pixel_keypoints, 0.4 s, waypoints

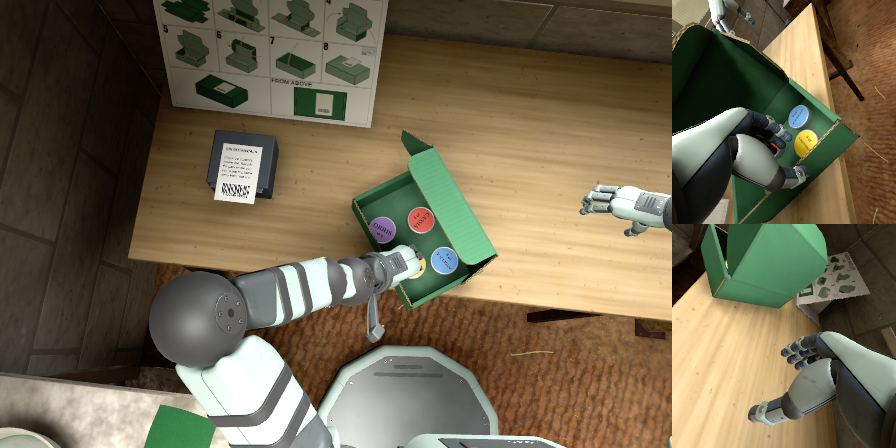R 472 -7 917, -1 22 98, -86 -50 10, 70, tips 13 -2 104, 18 80 105, 3 80 105, -11 81 102. L 110 91 944, -2 22 97, -89 44 -12, 35, tips 12 -15 104, 18 -63 105, 3 -63 105, -11 -64 102. Base. Camera 1040, 1 -22 -97

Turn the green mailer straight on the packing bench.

R809466501793512501743473500t500500500i500500500m500500500r500500500 L565565561546586555566571553t501490498i500505499m500502499r500502500 B500500500
